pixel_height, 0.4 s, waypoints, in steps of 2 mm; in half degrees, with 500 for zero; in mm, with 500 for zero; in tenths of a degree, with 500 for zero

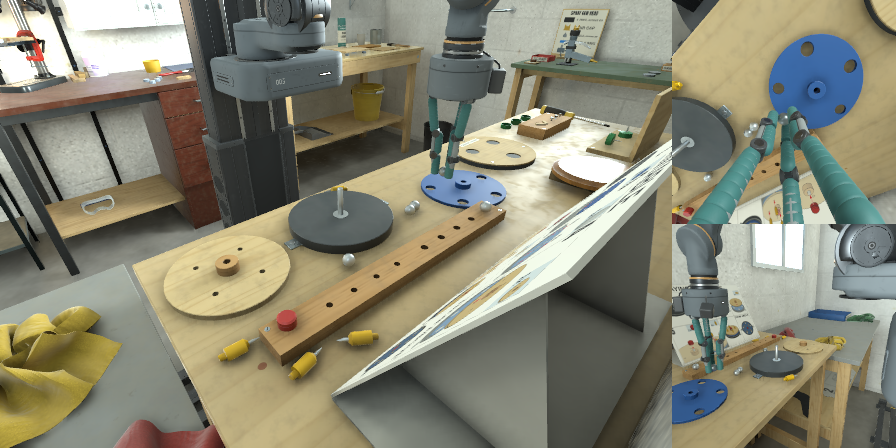R 203 287 641, 0 100 0, 70 0 71, 18. Base. Camera 1213, -1 54 84, 100 3 0

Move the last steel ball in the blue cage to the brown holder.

R470190463500477500492
